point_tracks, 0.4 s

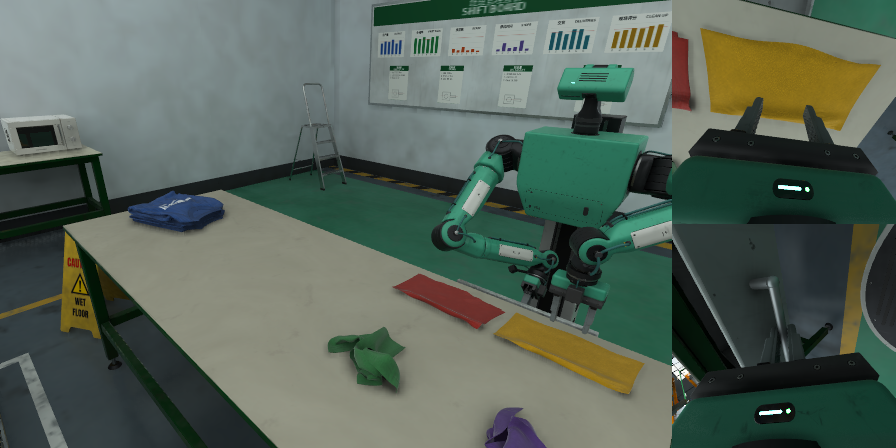R 654 308 1357, -48 86 -18, 50 44 74, 12. L 578 242 951, 0 93 38, 72 26 -64, 60. Base. Camera 1459, 0 -93 -37
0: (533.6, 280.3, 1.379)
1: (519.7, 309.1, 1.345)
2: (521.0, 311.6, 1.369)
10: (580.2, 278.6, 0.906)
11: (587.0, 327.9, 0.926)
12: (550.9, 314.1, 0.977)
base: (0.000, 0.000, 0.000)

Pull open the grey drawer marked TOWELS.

0: (535.6, 277.8, 1.394)
1: (522.2, 306.8, 1.365)
2: (523.0, 308.3, 1.380)
10: (580.1, 278.6, 0.906)
11: (586.9, 327.9, 0.926)
12: (550.9, 314.1, 0.977)
